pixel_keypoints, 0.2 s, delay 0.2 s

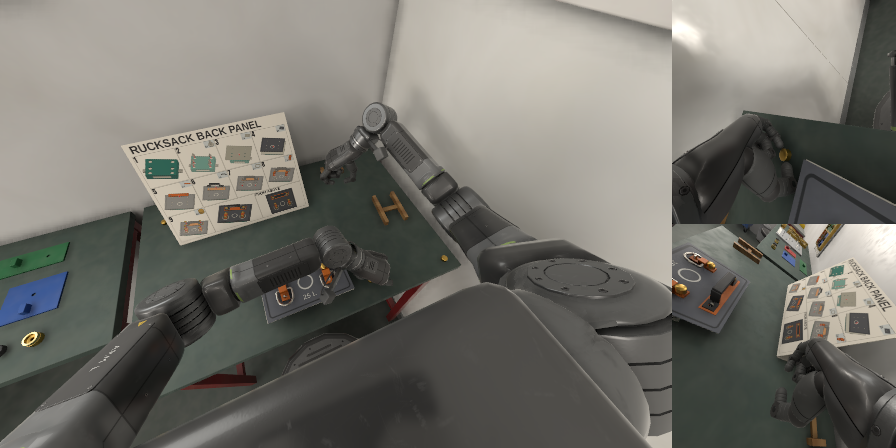R 10 -126 705, 0 58 82, -99 12 -8, 15, tips 17 26 106, 17 68 108, 6 43 74, -10 40 66, -22 39 60. L 101 155 643, 8 34 94, -95 -25 17, 13, tips 17 -27 106, 17 -67 108, 6 -44 74, -10 -40 66, -21 -39 59. Base. Head -23 55. Camera 1464, 0 -57 -82

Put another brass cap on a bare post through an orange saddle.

R502391500506438500498440501t500500500i500500500m500500500r500500500l500500500 L537570500530577499539580501t501496500i502508500m500500500r500500500l501500499 B500500500
